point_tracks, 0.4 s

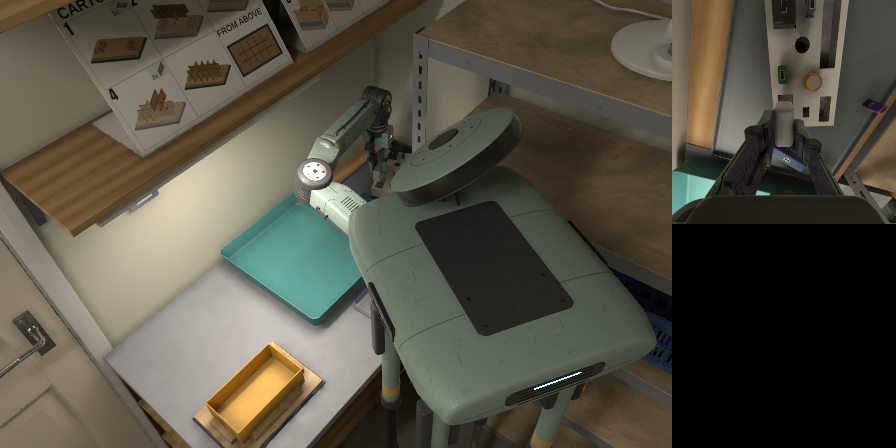R 137 -188 1830, 8 70 71, 92 22 -33, 23. Base. Camera 1300, -9 -70 -71
0: (376.8, 133.7, 1.745)
1: (371.6, 162.8, 1.837)
2: (384.4, 165.4, 1.823)
base: (0.000, 0.000, 0.000)

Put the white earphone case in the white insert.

0: (378.0, 134.2, 1.747)
1: (373.6, 163.4, 1.839)
2: (385.0, 165.3, 1.827)
